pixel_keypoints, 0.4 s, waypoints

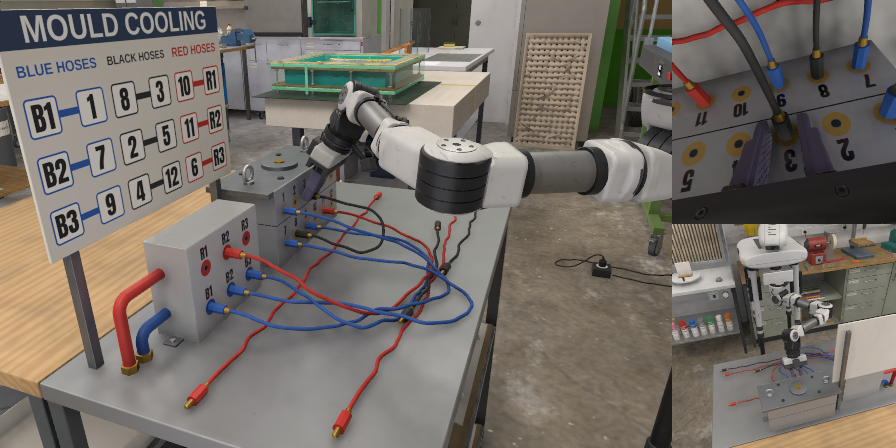R -53 -67 1120, -43 75 50, -37 35 -86, 26. Base. Camera 489, -2 -92 -38

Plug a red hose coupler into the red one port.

R501355450477427447470436444 B500500500
